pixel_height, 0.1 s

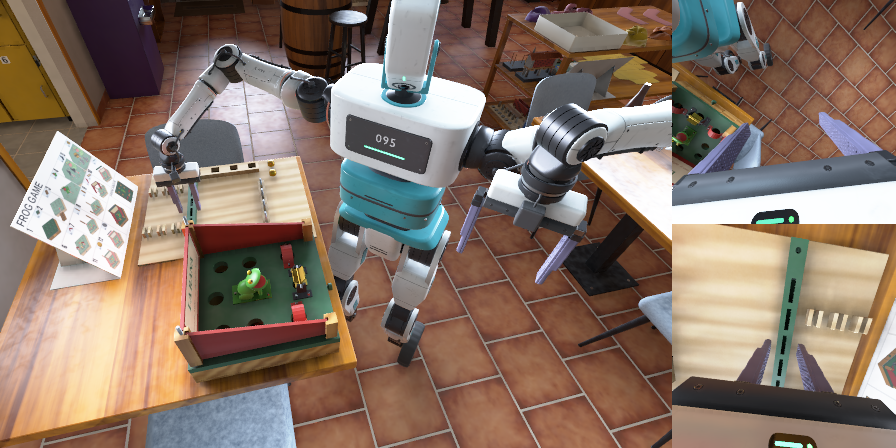R -476 889 906, 0 100 0, -97 0 -23, 48. L 306 520 410, 0 100 0, 88 0 -48, 128. Base. Camera 939, 2 73 69, 100 -2 0

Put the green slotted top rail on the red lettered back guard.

R189207046 B500500500
